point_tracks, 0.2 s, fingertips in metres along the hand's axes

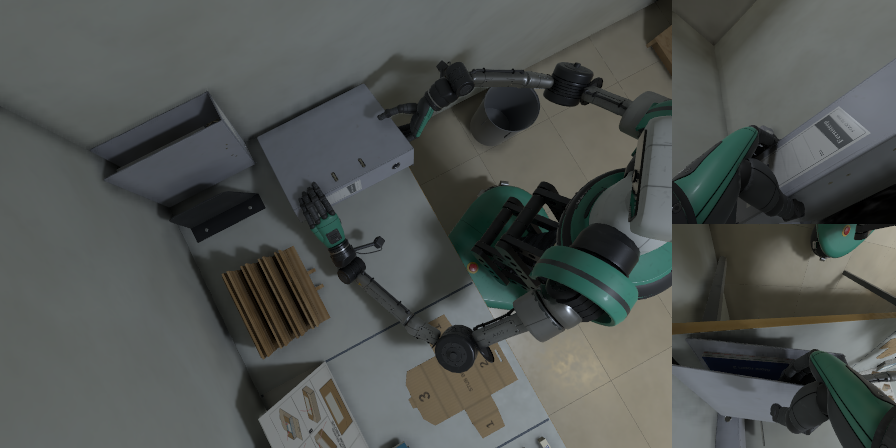R 129 -271 1134, -98 11 17, 20 65 73, 25, tips 15 27 124, 21 66 125, 4 67 126, -13 69 121, -27 73 108. L -50 -75 1114, -45 -81 38, 16 34 93, 72, tips 13 -1 125, 22 -94 128, 5 -83 126, -13 -85 121, -27 -91 109. Base. Camera 2008, -1 -13 -99
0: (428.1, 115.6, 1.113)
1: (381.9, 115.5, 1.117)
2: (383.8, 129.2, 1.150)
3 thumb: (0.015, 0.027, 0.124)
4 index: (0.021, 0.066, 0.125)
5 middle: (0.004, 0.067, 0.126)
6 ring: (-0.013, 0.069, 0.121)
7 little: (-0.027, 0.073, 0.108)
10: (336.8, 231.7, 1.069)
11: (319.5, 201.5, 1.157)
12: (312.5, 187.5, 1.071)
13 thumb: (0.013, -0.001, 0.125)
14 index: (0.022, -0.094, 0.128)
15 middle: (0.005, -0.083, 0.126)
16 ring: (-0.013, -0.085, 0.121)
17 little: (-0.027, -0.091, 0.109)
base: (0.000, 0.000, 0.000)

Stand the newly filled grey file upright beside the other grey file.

0: (439.4, 113.4, 1.109)
1: (392.9, 113.4, 1.113)
2: (394.5, 127.1, 1.146)
3 thumb: (0.015, 0.026, 0.124)
6 ring: (-0.012, 0.067, 0.121)
7 little: (-0.028, 0.069, 0.109)
10: (336.7, 231.4, 1.066)
11: (319.1, 200.2, 1.147)
12: (312.6, 188.5, 1.076)
13 thumb: (0.020, -0.054, 0.118)
14 index: (0.020, -0.070, 0.129)
15 middle: (0.004, -0.064, 0.120)
16 ring: (-0.013, -0.090, 0.121)
17 little: (-0.028, -0.087, 0.110)
